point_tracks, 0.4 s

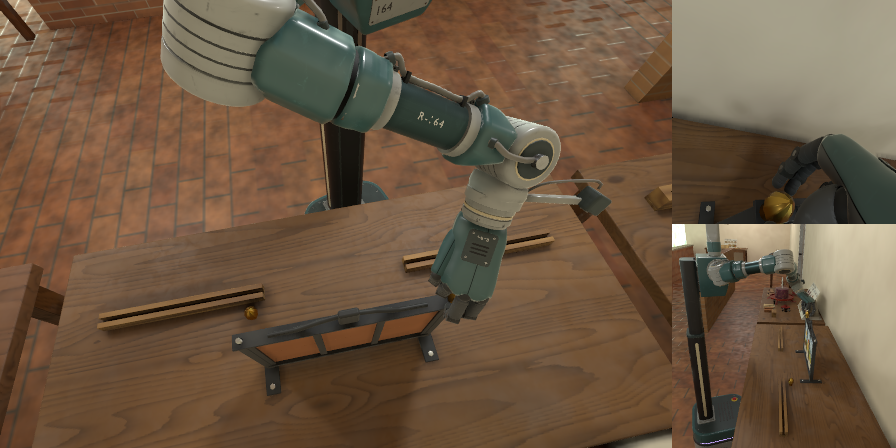R 184 103 506, 2 50 87, -34 82 -46, 31, tips 15 23 124, 24 69 125, 6 70 125, -10 42 59, -21 39 53. Base. Camera 775, -3 -50 -87
0: (488.0, 259.8, 0.402)
1: (461.4, 277.0, 0.517)
2: (455.3, 308.4, 0.494)
3: (0.015, 0.023, 0.124)
4: (0.024, 0.069, 0.125)
5: (0.006, 0.070, 0.125)
6: (-0.010, 0.042, 0.059)
7: (-0.021, 0.039, 0.053)
base: (0.000, 0.000, 0.000)

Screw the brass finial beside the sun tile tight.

0: (487.2, 259.1, 0.403)
1: (447.5, 277.4, 0.518)
2: (469.9, 306.5, 0.495)
4: (0.023, 0.070, 0.125)
5: (0.006, 0.071, 0.125)
6: (-0.010, 0.041, 0.064)
7: (-0.021, 0.039, 0.058)
